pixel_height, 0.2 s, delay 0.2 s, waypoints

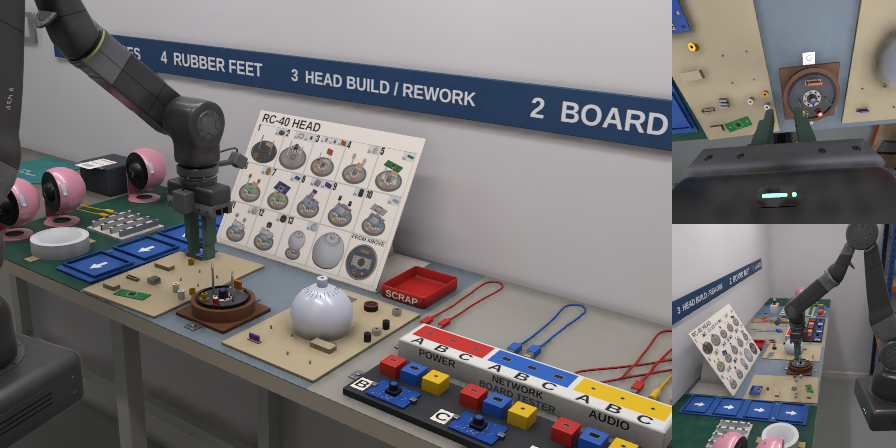R -226 493 1285, 0 100 -1, 78 0 -63, 28. Base. Camera 596, 0 33 95, 100 -1 0

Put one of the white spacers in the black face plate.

R179279042499500501494 B500500500
